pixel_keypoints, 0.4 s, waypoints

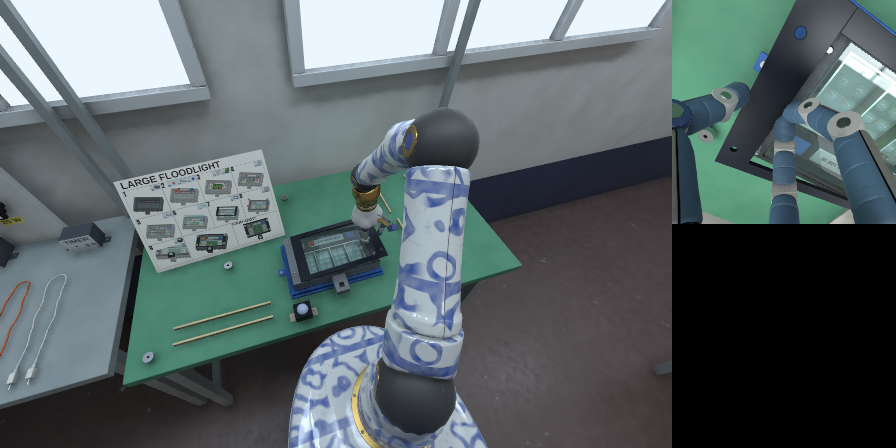R 100 37 901, 11 61 79, -95 29 -10, 18, tips 0 -38 146, 6 3 146, -5 3 146. Base. Camera 1605, 0 -64 -77

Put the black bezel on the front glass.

R532477496538512497524517494t500519494i480488485m522487483 B500500500
